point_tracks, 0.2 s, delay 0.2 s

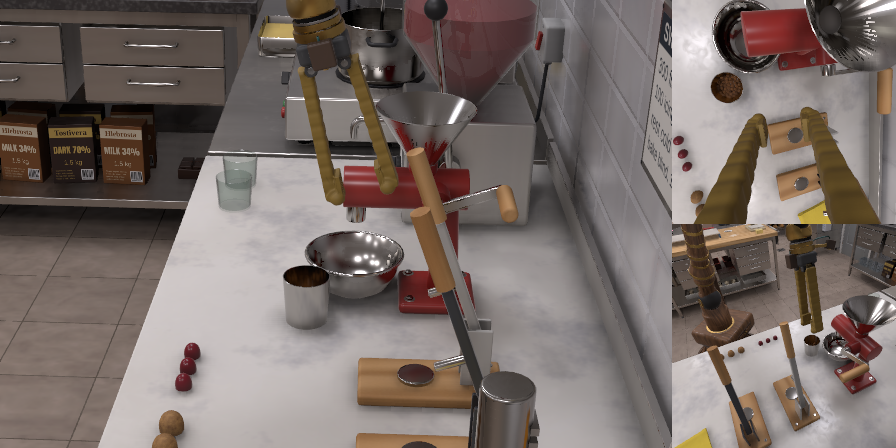R 35 -57 1563, 25 87 41, 97 -21 -14, 50. Camera 875, 1 -90 -43
0: (338.3, 102.8, 1.514)
1: (335.4, 187.3, 1.568)
2: (384.1, 176.4, 1.559)

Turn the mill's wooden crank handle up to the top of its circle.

0: (411.3, 82.0, 1.501)
1: (407.0, 168.2, 1.555)
2: (456.4, 156.5, 1.545)
